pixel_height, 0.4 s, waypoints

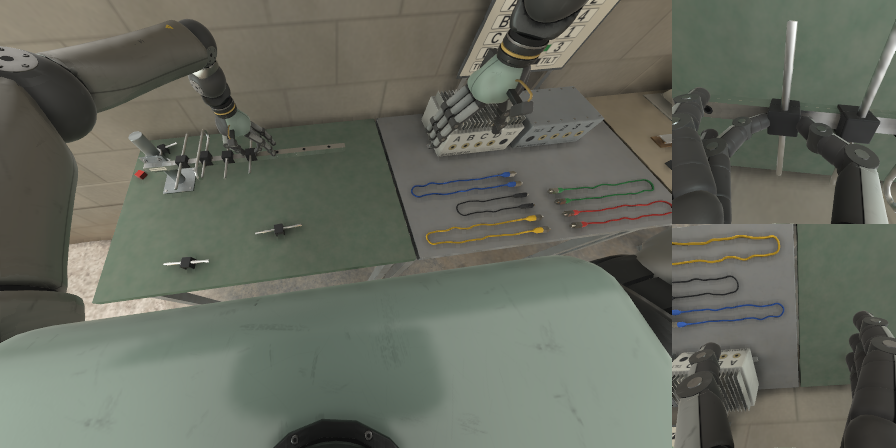R 286 355 399, -1 100 0, -99 -1 -14, 126, tips 0 -75 145, 23 74 147, 0 74 147, -23 74 147. L -283 552 531, 6 100 2, -99 6 -13, 25, tips 0 21 143, 23 -77 145, 0 -21 146, -23 -77 145. Base. Camera 702, 0 90 43, 100 0 0

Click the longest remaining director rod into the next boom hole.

R465130347499500499500 L247149152500500500502t500502500i500500500m500499501r500499500 B500500500
